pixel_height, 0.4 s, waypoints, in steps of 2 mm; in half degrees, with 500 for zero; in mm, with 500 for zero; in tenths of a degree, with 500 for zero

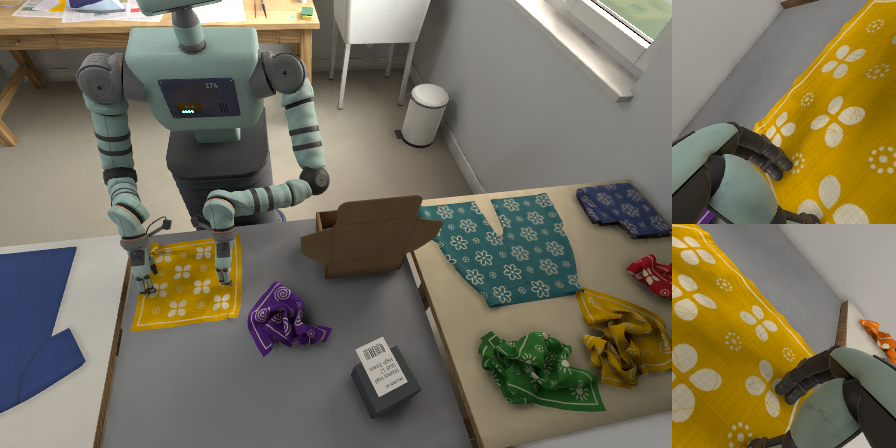R -448 912 455, 0 100 0, 15 0 -99, 44, tips 13 11 104, 18 67 105, 3 67 105. L -252 912 485, 0 100 0, -15 0 99, 43, tips 13 -11 105, 17 -67 105, 3 -67 105. Base. Camera 1704, 5 80 59, 100 -6 0

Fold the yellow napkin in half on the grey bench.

R152280396500500500471t500514500i500487500m500486500 L226272395499501499470t500486500i500513500m500513500 B500499500
